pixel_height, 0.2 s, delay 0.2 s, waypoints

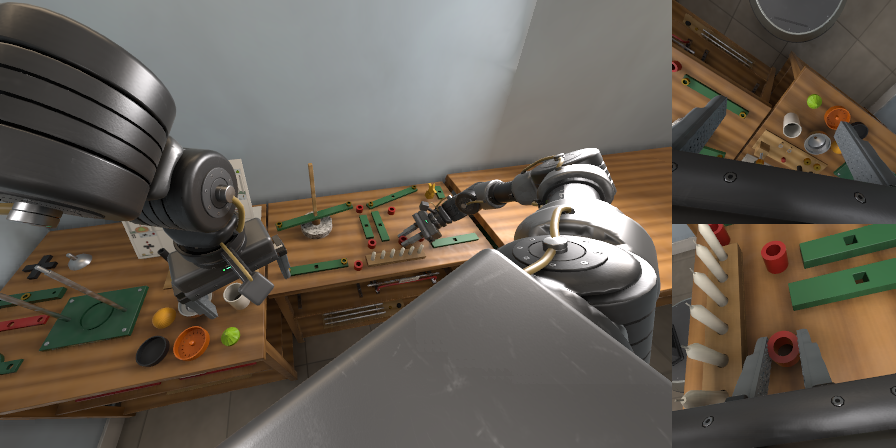R 250 673 494, -73 67 -14, -19 0 98, 27. L -137 339 151, 0 100 0, -84 0 -54, 110. Camera 691, 0 76 65, 100 0 0

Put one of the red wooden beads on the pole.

R398229065500500500491 L248288352
